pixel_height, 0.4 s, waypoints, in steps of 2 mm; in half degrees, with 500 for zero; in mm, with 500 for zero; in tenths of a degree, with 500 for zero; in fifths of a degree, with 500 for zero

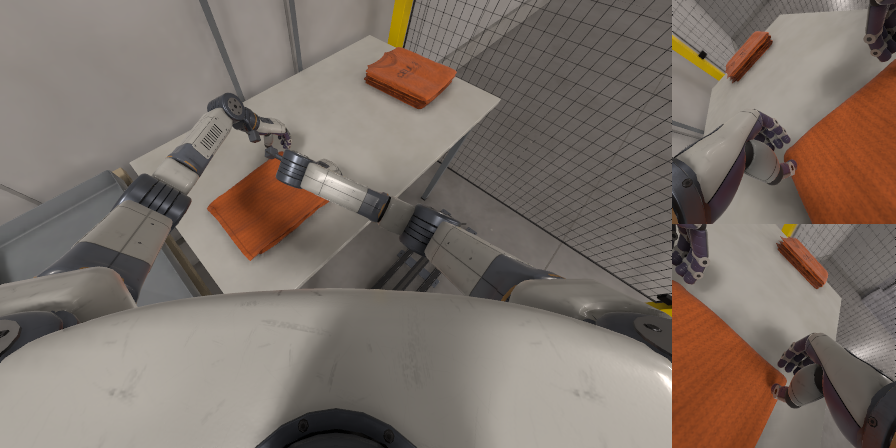R -41 586 436, 1 100 2, 58 -2 81, 27, tips 15 26 125, 21 68 125, 4 68 126, -13 68 122, -28 70 109. L -194 586 591, 2 100 1, -80 2 -60, 27, tips 15 -26 124, 21 -68 125, 4 -67 126, -12 -68 121, -28 -70 109. Base. Head 0 63. Camera 1468, 0 89 45, 100 0 0

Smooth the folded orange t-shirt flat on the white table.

R321190424501499500499t500500500i500500501m500500500r500500500l500500500 L282156424501499500499t500500500i500501500m500500500r500500500l500500500 E500499
